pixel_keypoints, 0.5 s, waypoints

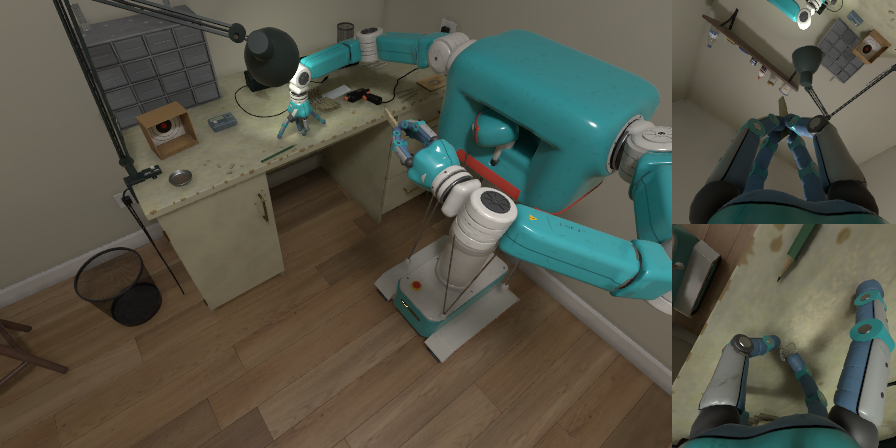R -123 -340 1293, 0 63 77, -50 -67 55, 17, tips 0 -15 122, 88 0 115, 0 16 123, -90 0 114. L 116 -160 622, -44 -72 54, -16 65 74, 4, tips 0 9 123, 5 0 123, 0 -8 123, -5 0 123. Camera 1540, 1 -64 -77

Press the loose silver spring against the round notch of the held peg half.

R463315500469365497462354503t500491501i507500494m500505501r494500495 L606428500563369497567355503t502481487i483500489m505525481r511501494
